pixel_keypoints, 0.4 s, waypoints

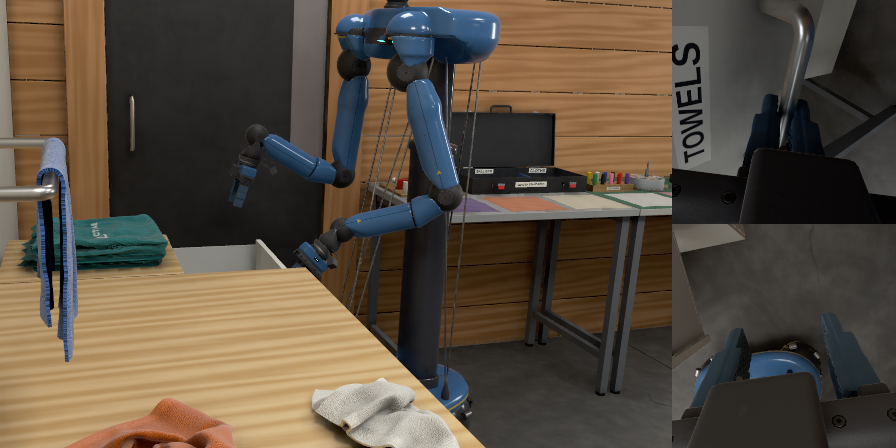R -328 -75 2512, -32 94 13, -32 -24 92, 60. L -142 171 2244, -72 69 -9, 61 69 39, 12. Base. Camera 1384, 4 -97 -23

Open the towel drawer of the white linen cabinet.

R411413500 L483544501456589501451582503 B500500500
